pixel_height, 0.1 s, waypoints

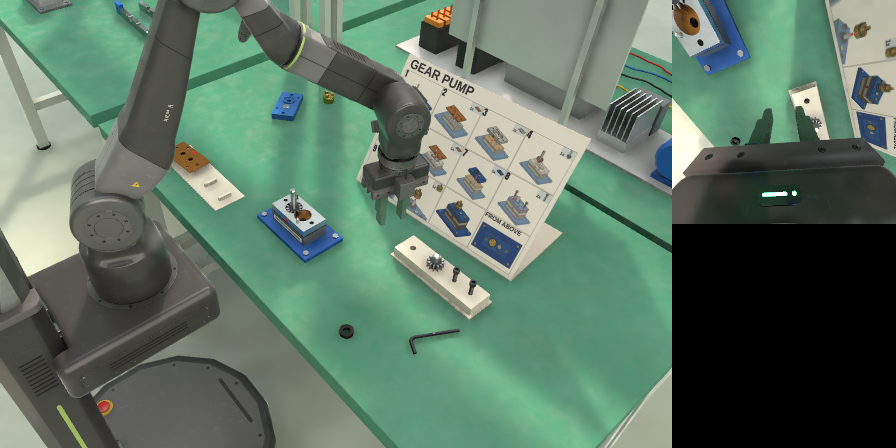R 110 760 808, -1 100 1, 91 1 41, 32. Base. Camera 879, 1 70 72, 100 -1 0

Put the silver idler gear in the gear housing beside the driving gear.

R426233100500499499500 B500500500
